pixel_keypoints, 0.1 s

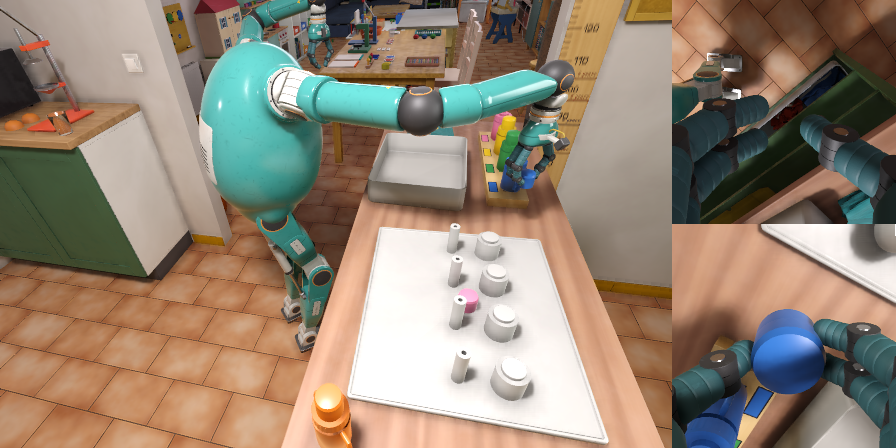R 476 -121 906, 8 79 61, -95 24 -19, 31, tips 0 -24 144, 12 25 146, -12 25 146. L -59 -649 1473, 5 80 60, 85 -35 39, 19, tips 0 19 145, 12 -17 147, -12 -17 147. Base. Camera 1475, -6 -79 -61

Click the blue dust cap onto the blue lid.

R699334541693399536682403539t500534482i500470488m500470488 L482211500488259498481261502t500500500i500500500m500501500 B500500500
